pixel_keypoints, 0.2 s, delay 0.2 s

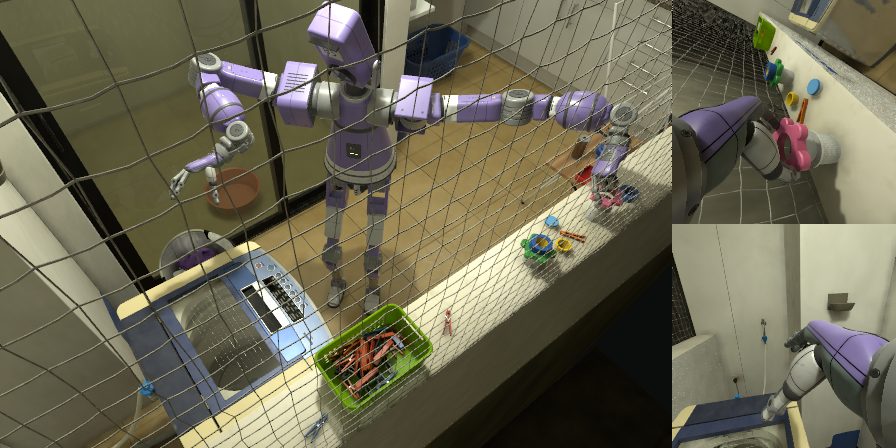R -399 -73 1351, -15 98 9, -92 -11 -38, 96, tips 15 -12 123, 21 106 124, 4 106 125, -13 107 122. L 795 -89 1398, 35 84 40, 77 -51 39, 42, tips 15 -8 124, 15 -85 125, 6 -45 62, -10 -42 56. Base. Camera 2300, -2 -62 -79

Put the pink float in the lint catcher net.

R365397500 L762399500772448498764460502t501484499i501515499m500500500r500500500 B500500500
